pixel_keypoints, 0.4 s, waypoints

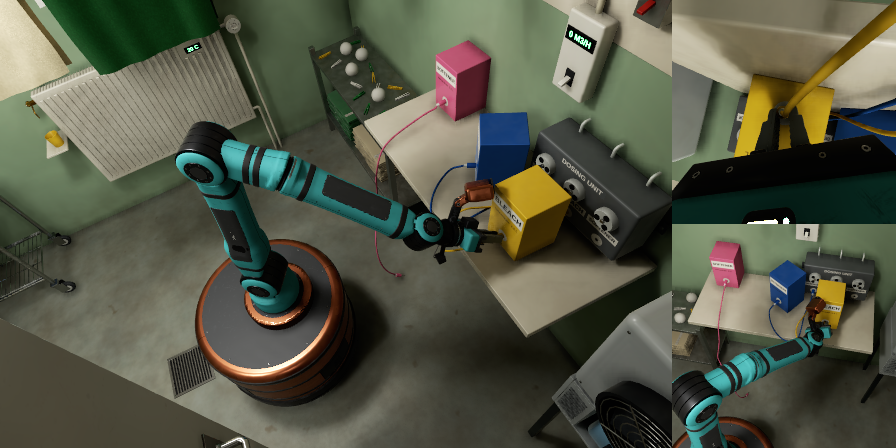R 426 34 1161, 94 7 34, -28 -41 87, 14. Base. Camera 1888, -19 -56 -80

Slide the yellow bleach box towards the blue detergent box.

R626523482661522506655514492 B500500500
